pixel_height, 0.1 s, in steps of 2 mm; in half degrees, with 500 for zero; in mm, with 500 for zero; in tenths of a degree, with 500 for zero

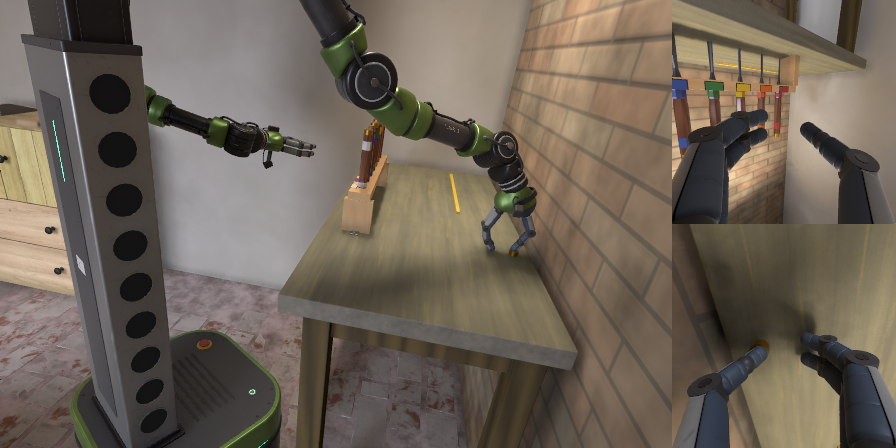R 439 399 877, 0 100 0, -98 0 21, 36, tips 0 -27 145, 12 26 147, -12 26 147. L -66 280 1236, 90 19 39, -39 -4 92, 35, tips 0 27 146, 12 -26 146, -12 -25 147. Base. Camera 1181, 3 39 92, 100 -8 0

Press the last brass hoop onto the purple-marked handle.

R494243390500500500500t500500500i500500500m500500500 L306146450500500500501t500500500i500500500m500500500 B500500500
